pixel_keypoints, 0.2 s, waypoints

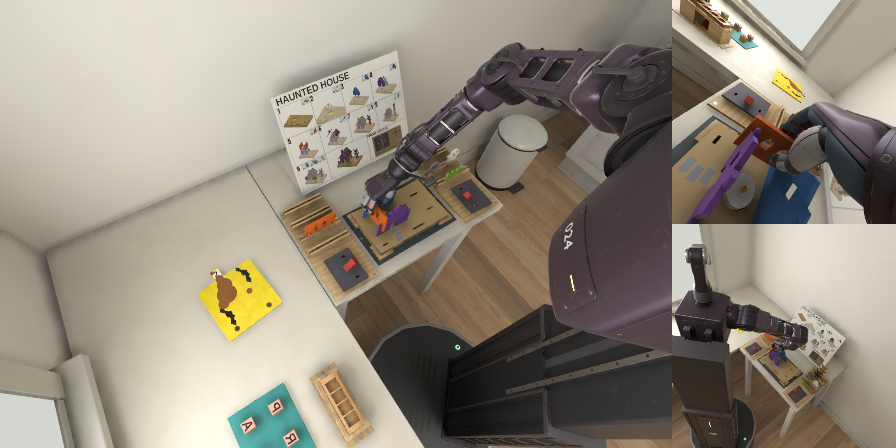R 108 -41 988, -12 61 79, -87 33 -38, 19, tips 12 24 104, 20 55 106, 5 55 105, -8 34 56, -18 34 49. Base. Camera 921, 3 -51 -86

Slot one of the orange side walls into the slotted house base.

R549431487545471495531479492t500500500i499500500m500500499r500500500l501499502 B500500500
